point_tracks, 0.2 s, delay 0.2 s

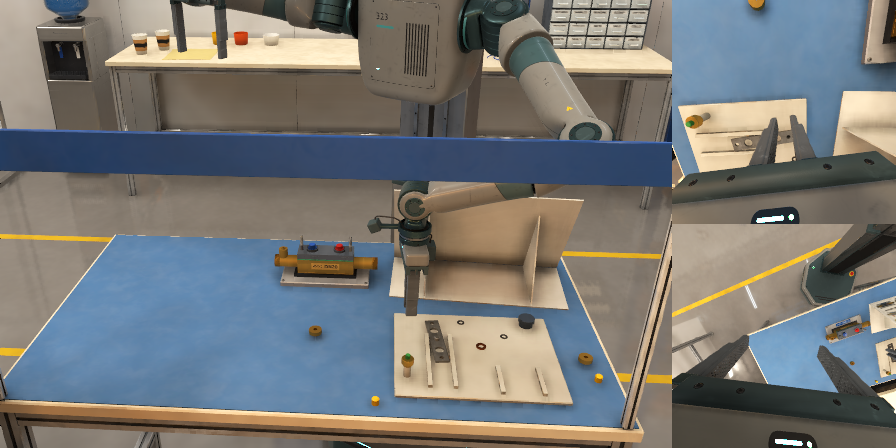R -339 -439 1689, 0 89 45, 83 25 -49, 128. L 164 181 1474, 0 89 45, -2 -45 89, 23. Base. Camera 889, 0 -89 -45
0: (196.2, -0.3, 1.635)
1: (179.8, 45.8, 1.726)
2: (222.9, 52.8, 1.653)
10: (412.1, 257.8, 1.420)
11: (408.3, 299.8, 1.493)
12: (410.6, 310.7, 1.455)
base: (0.000, 0.000, 0.000)

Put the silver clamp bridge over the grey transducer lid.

0: (196.3, -0.3, 1.634)
1: (179.8, 45.8, 1.725)
2: (222.9, 52.9, 1.652)
10: (437.5, 276.6, 1.380)
11: (432.3, 318.7, 1.454)
12: (435.7, 330.4, 1.415)
